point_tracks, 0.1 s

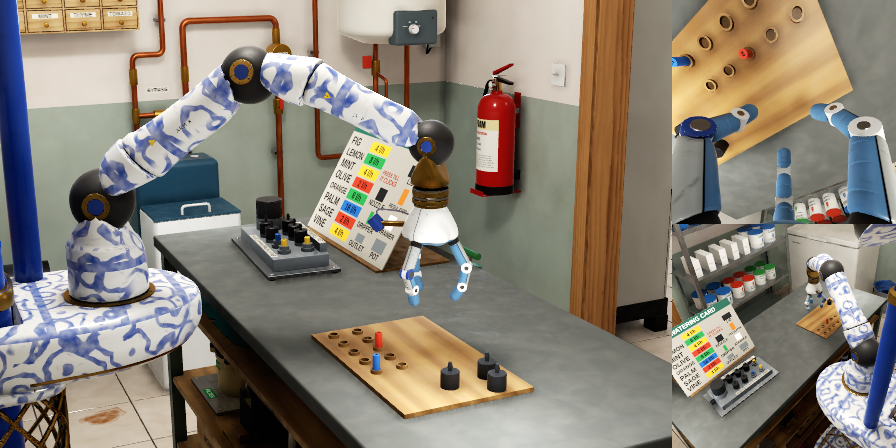R 156 112 1636, 1 97 26, 65 -21 73, 68, tips 0 -42 146, 37 21 147, -36 21 147. Base. Camera 620, -2 -97 -25
0: (429.1, 220.6, 1.605)
1: (412.6, 296.6, 1.604)
2: (442.9, 283.2, 1.668)
3: (0.000, -0.042, 0.146)
4: (0.037, 0.021, 0.147)
5: (-0.036, 0.021, 0.147)
base: (0.000, 0.000, 0.000)

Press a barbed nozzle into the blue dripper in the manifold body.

0: (431.9, 224.7, 1.598)
1: (416.1, 301.2, 1.596)
2: (445.8, 287.2, 1.662)
3: (0.000, -0.041, 0.146)
5: (-0.036, 0.022, 0.147)
